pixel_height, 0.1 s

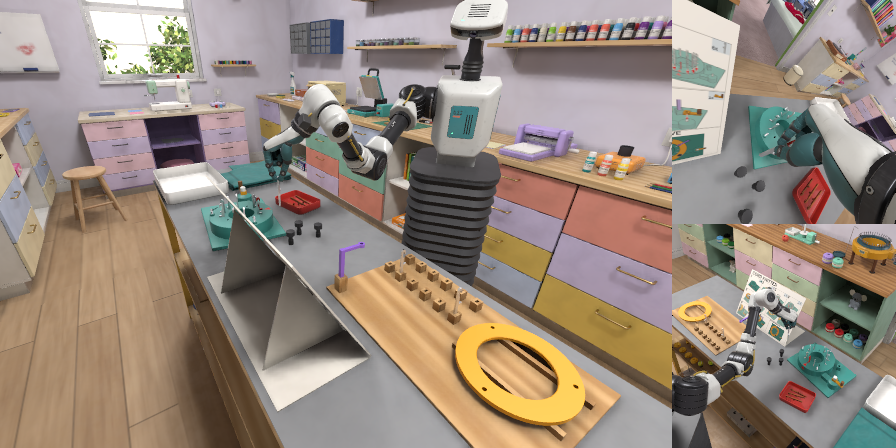R -154 292 841, -7 100 1, -99 -7 13, 0, tips 15 40 125, 16 55 126, 7 44 66, -10 42 59, -22 40 53. Base. Camera 504, 0 46 89, 100 -1 0

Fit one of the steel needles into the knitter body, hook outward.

R265172208501502500500t501507498i501494498m500500500r500499500l500500500 B500500500
